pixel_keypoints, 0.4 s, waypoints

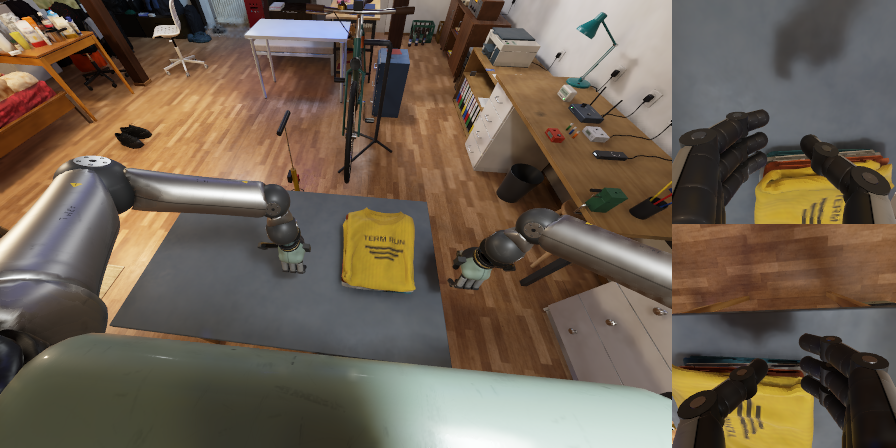R 388 158 731, 1 46 89, -10 89 -45, 30, tips 0 -24 145, 23 23 147, 0 23 146, -23 23 147. L -125 116 758, 1 45 90, 10 -89 44, 30, tips 0 25 145, 23 -23 147, 0 -23 147, -23 -23 147. Base. Head 5 55. Camera 878, 0 -57 -82

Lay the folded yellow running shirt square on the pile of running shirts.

R639554503618558505621586499t500500500i500500500m500500500r500500500 L455530503463539502460560502t500500500i500500500m500501501r500500500 B580505500
